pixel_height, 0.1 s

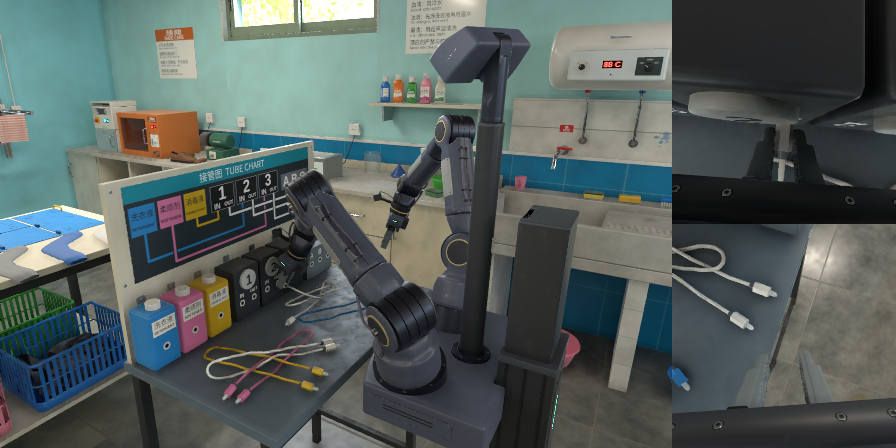R 167 574 1563, -35 94 6, 18 0 98, 30. L -172 629 1358, -39 89 25, 54 0 84, 17. Base. Camera 691, 0 31 95, 100 1 0

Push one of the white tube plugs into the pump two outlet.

R384242117500500500500 L278281062501500501483 B500500500
